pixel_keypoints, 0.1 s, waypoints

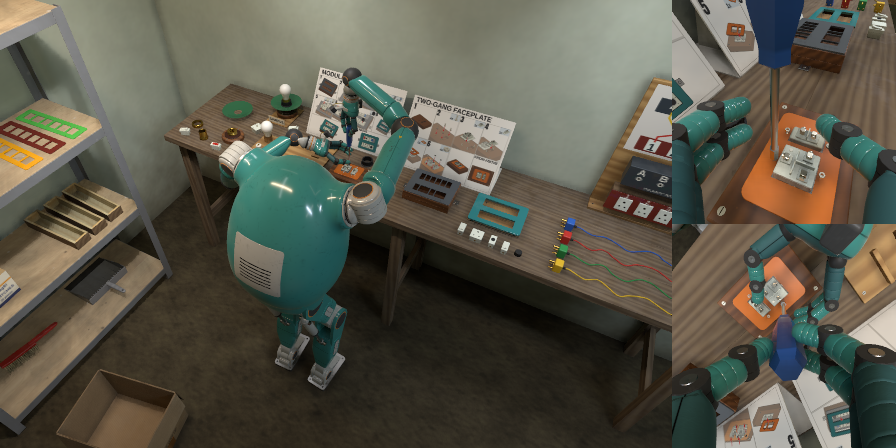R 52 -367 1884, -3 67 74, -38 -69 61, 14, tips 0 -16 145, 12 14 146, -12 16 146. L 49 -279 1974, 94 31 17, -12 73 -67, 49, tips 0 34 145, 12 -33 146, -12 -32 146. Base. Camera 2171, 0 -68 -73

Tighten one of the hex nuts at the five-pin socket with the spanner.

R514322500511362503513358499t500512496i500493498m500488495 L484384499510405502512391498t500500500i500500500m500500500 B500500500
